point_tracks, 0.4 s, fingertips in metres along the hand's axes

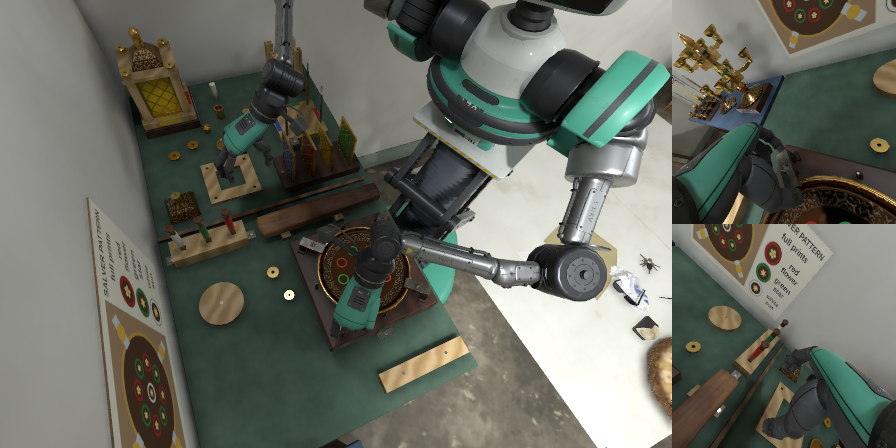R -197 -127 783, -8 49 87, -86 41 -31, 78, tips 16 2 124, 24 92 125, 7 97 125, -10 40 66, -22 39 59. L 15 196 718, -8 46 88, 37 -81 46, 38, tips 14 -10 124, 15 -80 125, 6 -45 63, -11 -43 56, -22 -42 51. Base. Camera 805, 8 -50 -86
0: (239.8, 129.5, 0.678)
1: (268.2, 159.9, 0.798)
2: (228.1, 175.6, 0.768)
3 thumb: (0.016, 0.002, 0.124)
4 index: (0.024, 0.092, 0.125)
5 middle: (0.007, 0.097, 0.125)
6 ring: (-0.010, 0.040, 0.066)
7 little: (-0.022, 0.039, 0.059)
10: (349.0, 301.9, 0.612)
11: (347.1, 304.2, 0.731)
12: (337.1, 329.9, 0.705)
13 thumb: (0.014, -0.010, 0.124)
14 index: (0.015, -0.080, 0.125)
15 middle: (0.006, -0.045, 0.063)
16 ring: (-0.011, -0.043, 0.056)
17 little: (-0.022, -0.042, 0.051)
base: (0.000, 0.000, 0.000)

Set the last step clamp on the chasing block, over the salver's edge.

0: (250.8, 180.4, 0.682)
1: (268.8, 198.9, 0.805)
2: (246.8, 225.4, 0.766)
3 thumb: (0.015, 0.006, 0.124)
4 index: (0.024, 0.088, 0.125)
5 middle: (0.007, 0.089, 0.125)
6 ring: (-0.010, 0.039, 0.066)
7 little: (-0.021, 0.038, 0.058)
10: (354.9, 300.2, 0.591)
11: (353.6, 301.9, 0.711)
12: (339.9, 331.4, 0.681)
13 thumb: (0.014, -0.001, 0.124)
14 index: (0.015, -0.090, 0.125)
15 middle: (0.006, -0.044, 0.067)
16 ring: (-0.011, -0.042, 0.058)
17 little: (-0.022, -0.041, 0.051)
